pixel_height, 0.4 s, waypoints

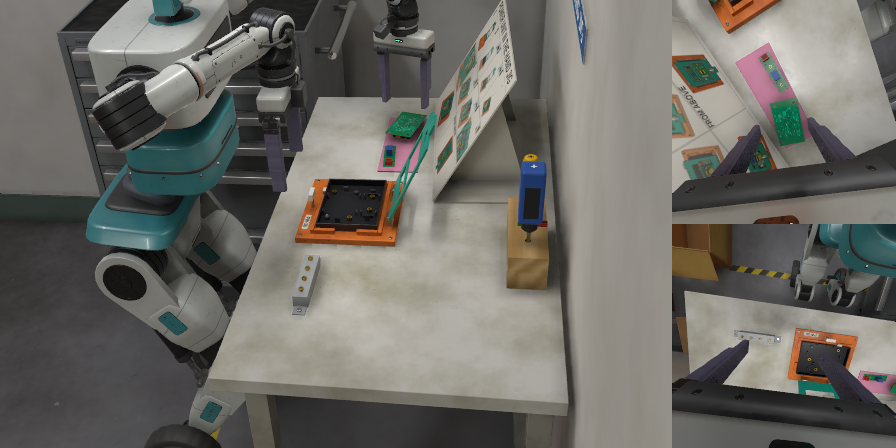R -144 793 1339, 0 100 0, 17 0 99, 128. L 95 903 1785, 0 100 -1, -87 1 49, 86. Base. Camera 1000, -4 57 82, 100 7 0

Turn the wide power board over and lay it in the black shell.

R287163207500500500500 L406103079501494500500 B500500500
